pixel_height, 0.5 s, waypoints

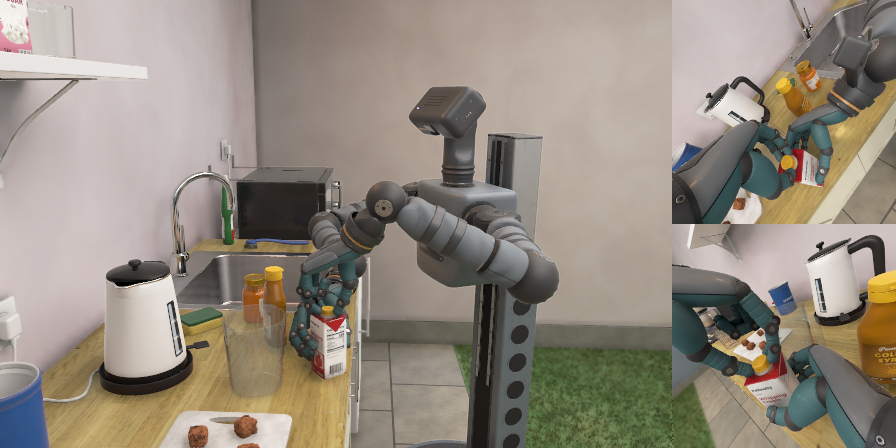R -17 422 881, 25 48 -84, -96 0 -29, 45, tips 16 14 125, 21 73 125, 4 76 125, -13 75 121, -28 71 109. L -13 355 877, 0 100 1, 91 0 -41, 17, tips 16 -32 123, 23 -65 125, 6 -65 124, -10 -40 65, -21 -39 59. Camera 474, 0 23 97, 100 0 0

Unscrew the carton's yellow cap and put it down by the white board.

R326344049501501499485t498522496i499489498m500493499r500498500l500500500 L329306120499403499483t503473489i498517495m500513495r500500494l500499495
